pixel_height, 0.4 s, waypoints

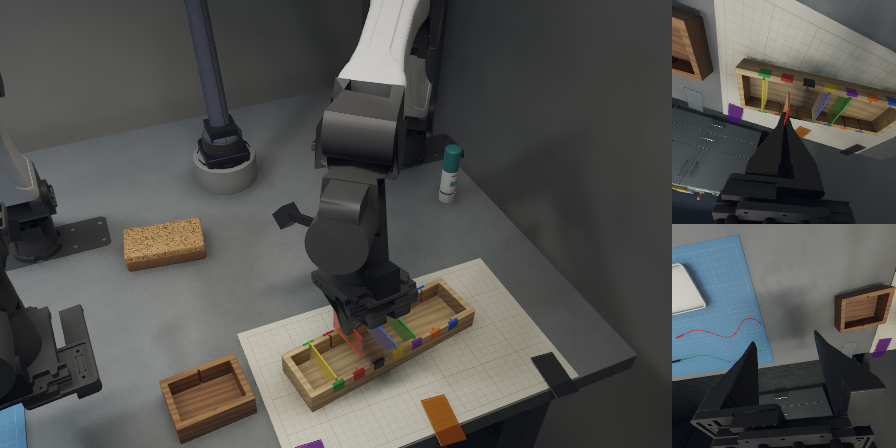R -293 541 391, 4 100 2, 90 -5 43, 75. L 14 585 493, 8 96 -26, 85 7 52, 1. Camera 656, 0 66 75, 100 0 0

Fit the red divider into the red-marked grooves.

L340328064503497499499
